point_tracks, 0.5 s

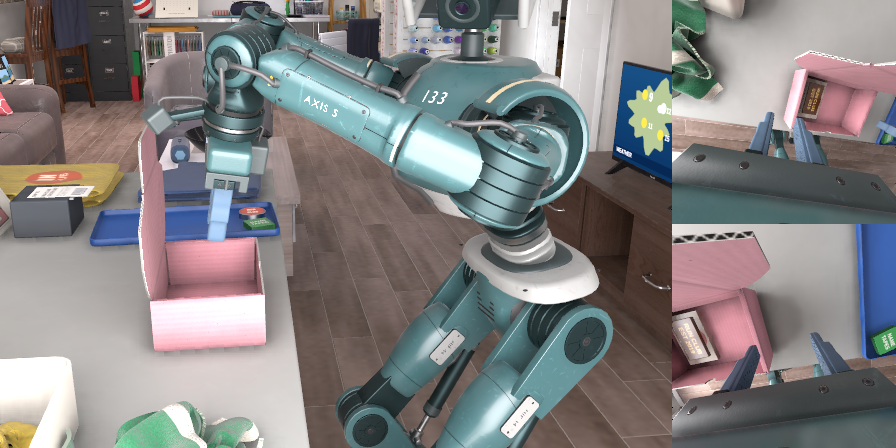R -198 -34 1253, -11 95 30, -15 -31 94, 71. L -144 -2 902, -20 86 48, -14 -51 85, 28. Base. Camera 485, 0 -95 -32
0: (221.6, 132.2, 1.217)
1: (217.1, 210.8, 1.210)
2: (216.8, 195.2, 1.295)
10: (229.4, 130.7, 0.845)
11: (215.8, 211.8, 0.922)
12: (216.1, 232.1, 0.881)
base: (0.000, 0.000, 0.000)

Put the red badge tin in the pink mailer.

0: (222.7, 128.1, 1.249)
1: (219.0, 204.7, 1.243)
2: (218.6, 189.6, 1.329)
10: (229.4, 130.5, 0.845)
11: (215.8, 211.7, 0.922)
12: (216.1, 232.0, 0.881)
